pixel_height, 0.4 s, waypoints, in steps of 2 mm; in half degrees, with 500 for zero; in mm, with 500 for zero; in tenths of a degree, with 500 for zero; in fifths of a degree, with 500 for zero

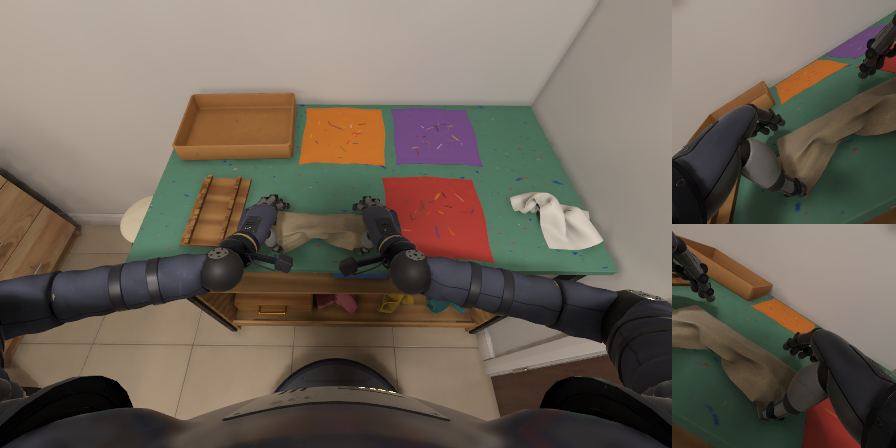R 57 589 353, -22 91 36, -9 -39 92, 90, tips 14 -5 124, 21 99 125, 4 99 126, -12 100 122, -28 97 106. L -128 589 357, 22 91 36, -7 39 -92, 90, tips 14 5 124, 21 -99 126, 4 -99 125, -12 -100 121, -28 -100 105. Base. Head 0 58. Camera 1403, 0 85 53, 100 0 0

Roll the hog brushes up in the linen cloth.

R364229407500501499502t497498500i500500500m500499500r500500500l499503499 L277227407500498503502t497501499i500500500m500500500r500500500l500500500 B500500500 E501500
